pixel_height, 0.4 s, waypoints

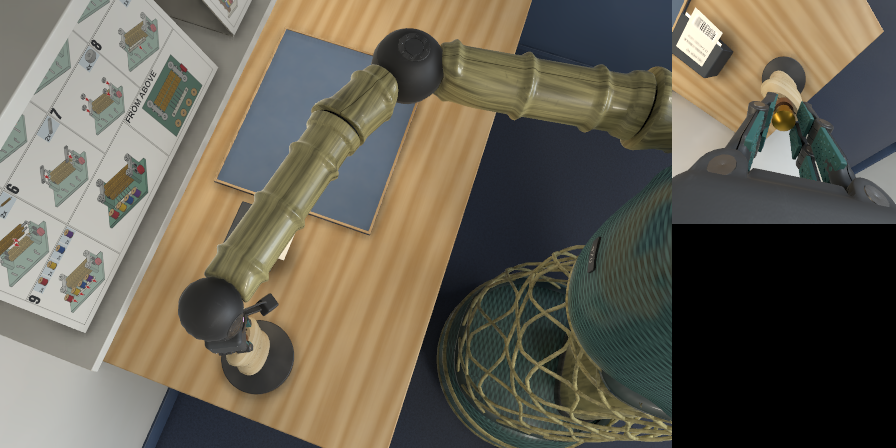R -171 1052 158, -1 100 0, 12 0 -99, 29. Base. Camera 1369, 0 95 32, 100 0 0

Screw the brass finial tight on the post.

R236334318501504500489
